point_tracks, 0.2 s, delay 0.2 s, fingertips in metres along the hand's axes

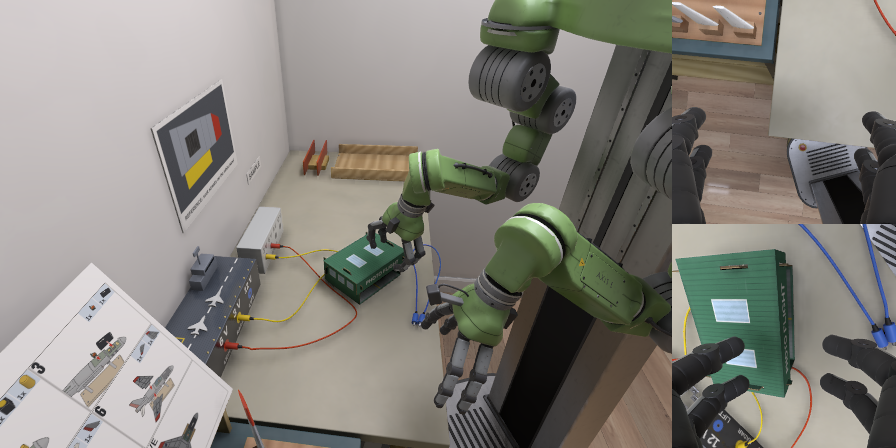R 130 71 948, -20 70 69, 64 62 -45, 62, tips 19 -39 140, 18 39 140, -18 39 140, -18 -39 140. L 174 220 634, -32 79 52, 6 -53 85, 126, tips 18 74 147, 18 -74 147, -18 -74 147, -18 74 147. Base. Camera 732, -3 -82 -57
0: (404.7, 217.4, 0.865)
1: (377.1, 241.6, 0.966)
2: (401.0, 263.9, 0.929)
3 thumb: (0.019, -0.039, 0.140)
4 index: (0.018, 0.039, 0.140)
5 middle: (-0.018, 0.039, 0.140)
6 ring: (-0.018, -0.039, 0.140)
10: (480.8, 308.5, 0.572)
11: (435.4, 325.2, 0.696)
12: (451.3, 400.2, 0.572)
13 thumb: (0.018, 0.074, 0.147)
14 index: (0.018, -0.074, 0.147)
15 middle: (-0.018, -0.074, 0.147)
16 ring: (-0.018, 0.074, 0.147)
base: (0.000, 0.000, 0.000)

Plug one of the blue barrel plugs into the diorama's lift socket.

0: (423.3, 235.8, 0.875)
1: (401.5, 270.9, 0.959)
2: (434.7, 280.8, 0.928)
10: (480.9, 308.3, 0.572)
11: (435.5, 325.1, 0.696)
12: (451.5, 400.1, 0.572)
